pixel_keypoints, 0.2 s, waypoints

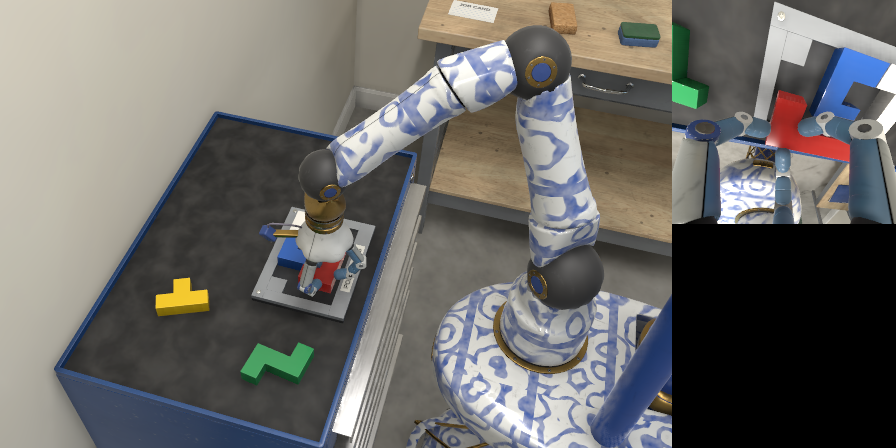R -20 90 1232, -1 64 77, 51 -66 55, 33, tips 0 -24 132, 22 13 133, -21 11 133. Base. Camera 1053, 1 -66 -75

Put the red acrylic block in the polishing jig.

R487515502482592505494569498t500513492i481489486m519492487 B500500500
